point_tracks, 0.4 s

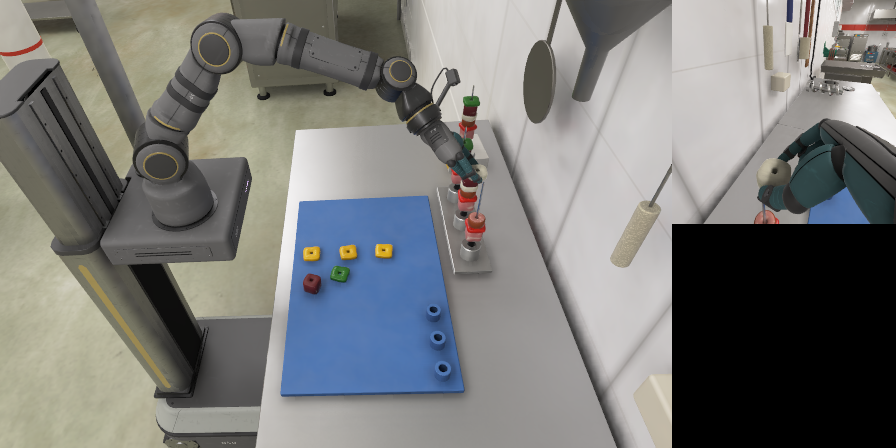R 250 -95 838, 73 49 48, -2 71 -70, 18, tips 13 18 105, 13 60 106, 5 36 57. Base. Camera 794, -7 -70 -71
0: (431.9, 131.0, 0.781)
1: (472.0, 163.3, 0.852)
2: (476.1, 176.7, 0.825)
3: (0.013, 0.018, 0.105)
4: (0.013, 0.060, 0.106)
5: (0.005, 0.036, 0.057)
base: (0.000, 0.000, 0.000)

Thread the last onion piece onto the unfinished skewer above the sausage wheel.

0: (440.9, 140.0, 0.793)
1: (480.6, 173.6, 0.858)
2: (483.2, 181.7, 0.842)
3: (0.014, 0.021, 0.104)
4: (0.014, 0.056, 0.105)
